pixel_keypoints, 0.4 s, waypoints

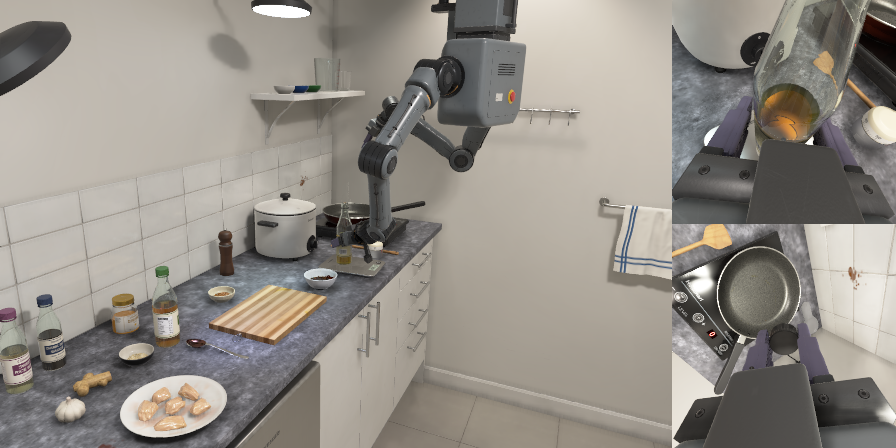R 137 -317 2202, -42 72 55, -70 -64 31, 32. L 28 69 1969, -43 21 88, 88 -12 46, 70. Base. Camera 708, 1 -96 -28

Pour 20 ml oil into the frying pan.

R544352500533389502530384498 L521517500517524500496528500 B500500500
